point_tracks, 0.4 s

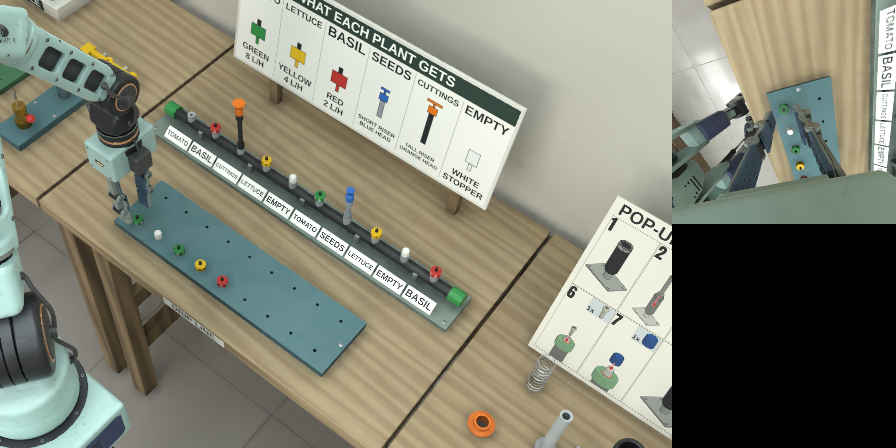R -347 -35 1508, -5 59 81, 61 -62 49, 34. Base. Camera 1290, 6 -58 -81
0: (123.6, 157.6, 1.411)
1: (122.0, 212.6, 1.495)
2: (144.8, 193.4, 1.521)
base: (0.000, 0.000, 0.000)

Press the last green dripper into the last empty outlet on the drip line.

0: (124.4, 158.4, 1.414)
1: (122.7, 213.3, 1.497)
2: (145.5, 194.1, 1.524)
